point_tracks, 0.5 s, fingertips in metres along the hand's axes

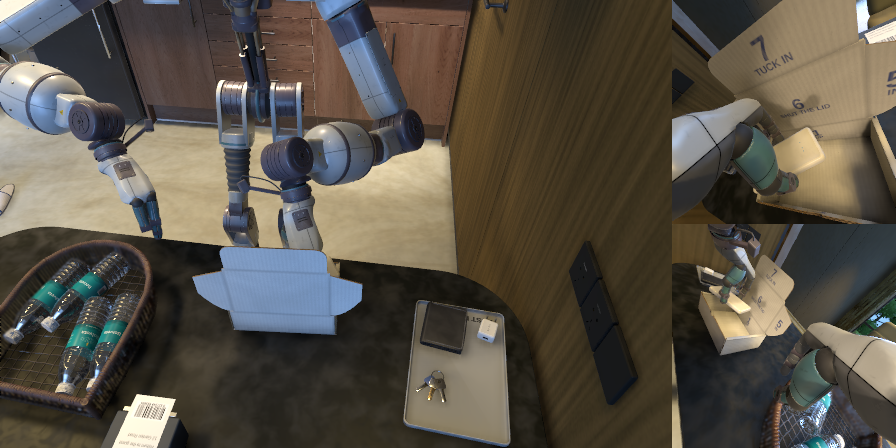R -409 8 1044, 9 81 58, 52 46 -72, 11, tips 21 36 153, 23 80 155, 8 54 93. L -71 107 1023, 1 72 70, -40 -64 66, 39, tips 21 -17 153, 22 -98 155, 8 -56 79. Base. Camera 910, 0 -72 -70
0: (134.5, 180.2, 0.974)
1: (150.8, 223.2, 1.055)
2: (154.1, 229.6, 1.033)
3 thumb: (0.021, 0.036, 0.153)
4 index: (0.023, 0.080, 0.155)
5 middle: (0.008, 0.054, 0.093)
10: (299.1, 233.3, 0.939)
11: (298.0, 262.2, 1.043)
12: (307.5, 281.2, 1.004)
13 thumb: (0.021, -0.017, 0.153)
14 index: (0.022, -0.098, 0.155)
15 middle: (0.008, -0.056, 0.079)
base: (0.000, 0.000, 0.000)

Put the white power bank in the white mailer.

0: (134.3, 180.2, 0.974)
1: (150.7, 223.1, 1.055)
2: (154.0, 229.5, 1.033)
4 index: (0.023, 0.081, 0.155)
10: (277.7, 259.2, 0.982)
11: (280.3, 286.3, 1.081)
12: (284.5, 301.2, 1.051)
13 thumb: (0.023, -0.050, 0.147)
14 index: (0.026, -0.067, 0.149)
15 middle: (0.009, -0.055, 0.080)
